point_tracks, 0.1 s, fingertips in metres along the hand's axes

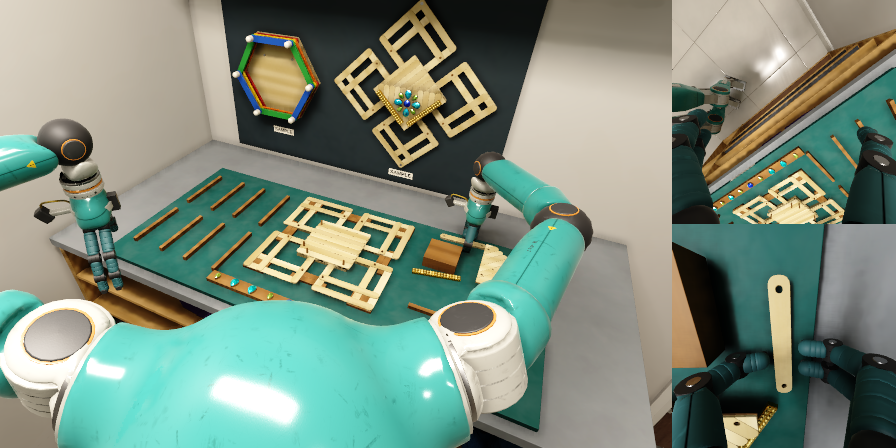R 352 52 1096, -3 78 62, 39 -56 73, 27, tips 0 -23 129, 12 22 130, -12 22 130. L -423 59 776, -3 79 61, -37 -58 73, 126, tips 0 88 138, 12 -86 139, -12 -87 139. Base. Camera 1507, 2 -80 -60
0: (477.5, 206.2, 1.021)
1: (465.3, 248.0, 1.078)
2: (468.0, 237.4, 1.113)
3 thumb: (0.000, -0.023, 0.129)
4 index: (0.012, 0.022, 0.130)
5 middle: (-0.012, 0.022, 0.130)
10: (90.0, 202.3, 0.703)
11: (112.5, 231.5, 0.829)
12: (110.6, 280.6, 0.723)
13 thumb: (0.000, 0.088, 0.138)
14 index: (0.012, -0.086, 0.139)
15 middle: (-0.012, -0.087, 0.139)
base: (0.000, 0.000, 0.000)

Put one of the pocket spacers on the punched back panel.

0: (477.7, 205.2, 1.021)
1: (465.2, 246.2, 1.081)
2: (467.6, 237.3, 1.110)
3 thumb: (0.000, -0.018, 0.129)
4 index: (0.012, 0.018, 0.130)
5 middle: (-0.012, 0.017, 0.130)
10: (89.9, 202.2, 0.702)
11: (112.4, 231.4, 0.829)
12: (110.5, 280.5, 0.723)
